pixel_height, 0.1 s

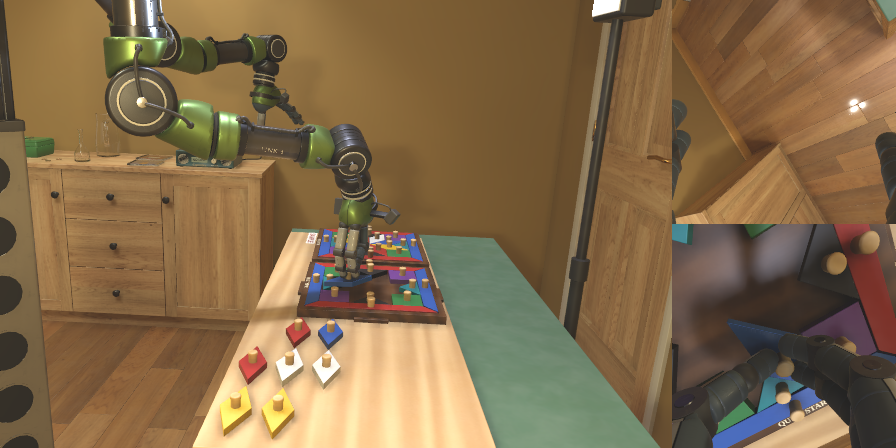R 44 360 1035, -5 99 -10, -44 -11 -89, 3, tips 0 -12 145, 12 5 145, -12 11 147. L -153 171 1658, 33 88 34, -62 48 -63, 126, tips 0 75 145, 12 -74 147, -12 -74 147. Base. Camera 427, 1 25 97, 100 -4 0

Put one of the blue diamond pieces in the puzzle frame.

R351269065500500500497t500504498i500501500m500494498 L280132256500500500500 B500500500
